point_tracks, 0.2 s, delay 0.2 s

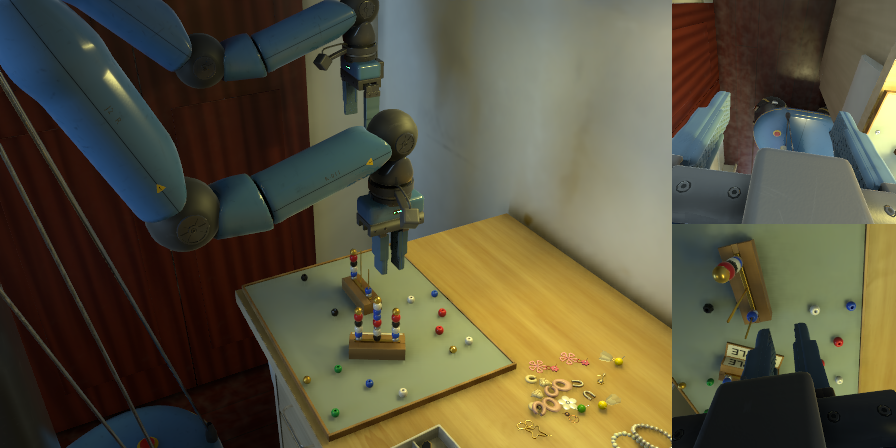R 87 62 1055, 3 86 51, 91 -23 34, 20. L 51 -223 1341, 3 86 51, 37 47 -80, 94. Base. Camera 695, -3 -86 -51
0: (389.6, 196.3, 0.993)
1: (377.4, 264.1, 1.048)
2: (399.1, 257.8, 1.062)
10: (359.0, 58.3, 1.279)
11: (371.0, 124.9, 1.295)
12: (348.9, 106.6, 1.387)
base: (0.000, 0.000, 0.000)

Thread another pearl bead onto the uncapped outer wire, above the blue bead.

0: (412.2, 220.7, 1.022)
1: (399.2, 285.4, 1.077)
2: (420.1, 279.0, 1.091)
10: (359.2, 58.5, 1.279)
11: (371.2, 125.1, 1.295)
12: (349.1, 106.8, 1.387)
